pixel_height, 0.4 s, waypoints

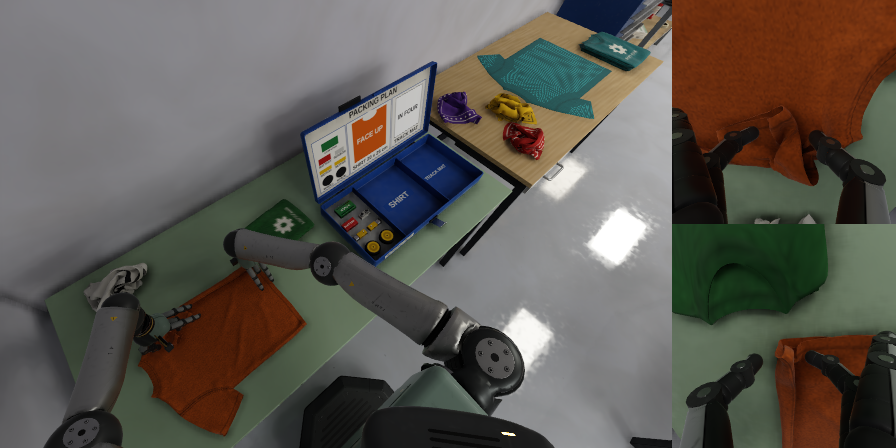R -283 1018 454, -13 98 15, 64 20 -74, 47, tips 0 -33 145, 23 97 134, 0 31 147, -23 102 129. L -500 1006 191, -1 100 0, -64 0 -77, 55, tips 0 37 145, 23 -101 130, 0 -36 146, -23 -102 129. Base. Camera 1053, 2 85 52, 100 -3 0

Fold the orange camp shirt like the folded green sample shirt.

R250262031500500500501t500499500i500505495m500500500r500500500 L167337043500499500501t500500500i500498499m500500500r500500500 B500500500
